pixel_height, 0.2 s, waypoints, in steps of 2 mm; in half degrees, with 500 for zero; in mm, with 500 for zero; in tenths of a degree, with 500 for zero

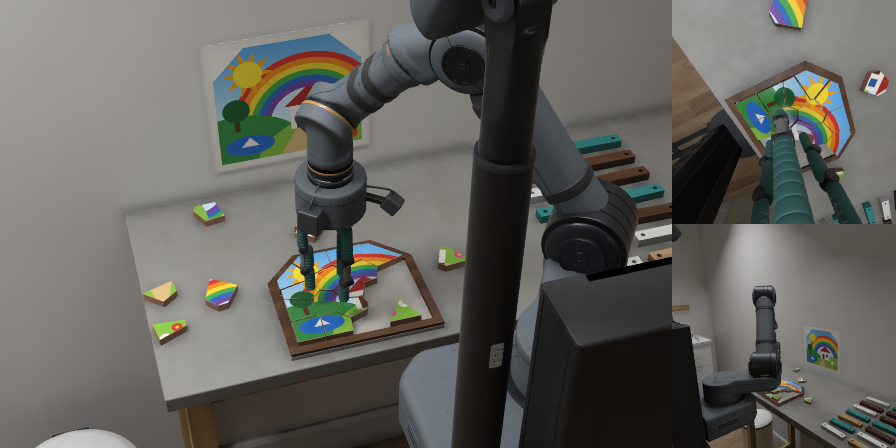R -31 1096 1173, -1 100 0, -55 -1 84, 49. Base. Camera 1947, -1 64 77, 100 2 0

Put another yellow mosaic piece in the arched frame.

R255272426500537499501 B500500500
